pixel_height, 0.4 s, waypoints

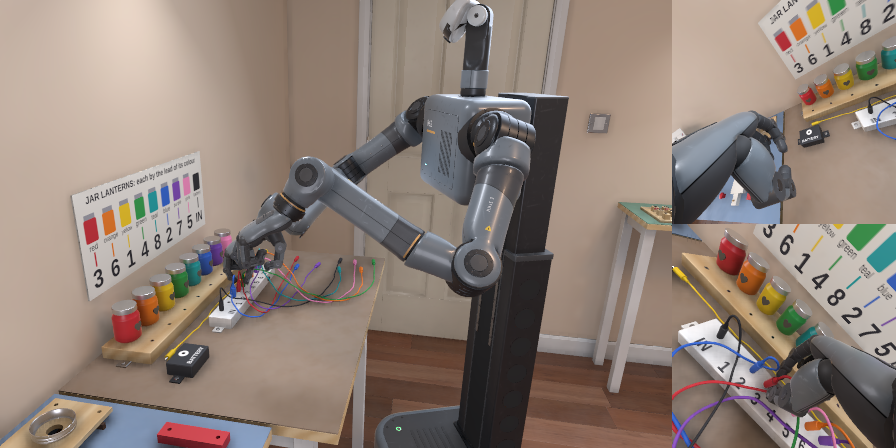R -256 551 1197, 1 100 4, -100 1 2, 5, tips 26 32 124, 25 63 122, 6 44 75, -13 40 66. L -151 390 878, -1 100 -1, 98 1 19, 8, tips 17 -29 108, 25 -64 109, 6 -43 75, -13 -40 67. Base. Camera 617, 0 31 95, 100 -1 0

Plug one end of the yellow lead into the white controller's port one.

R240277066500500500510t498493500i500503501m500500500r500500500 L258270227t500500500i500500499m500499499r500500500 B500500500
